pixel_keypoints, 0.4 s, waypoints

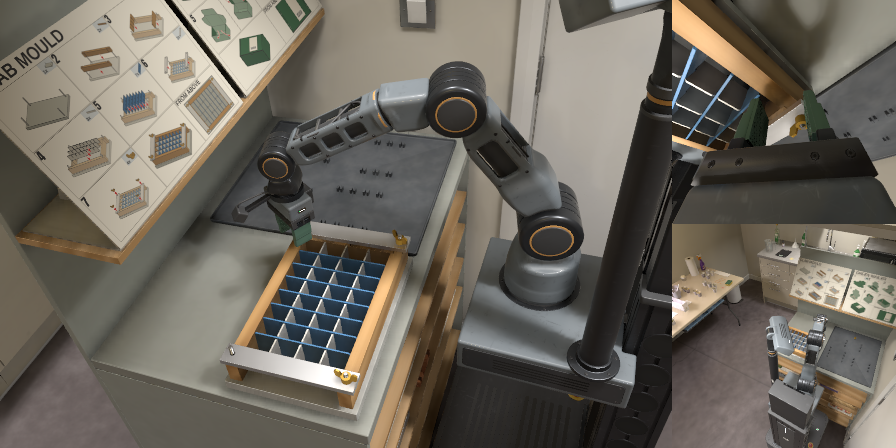R -84 14 1298, 11 74 67, -59 -50 64, 46. Base. Camera 968, -10 -74 -67

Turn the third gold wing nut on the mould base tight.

R476421518494501516473477517
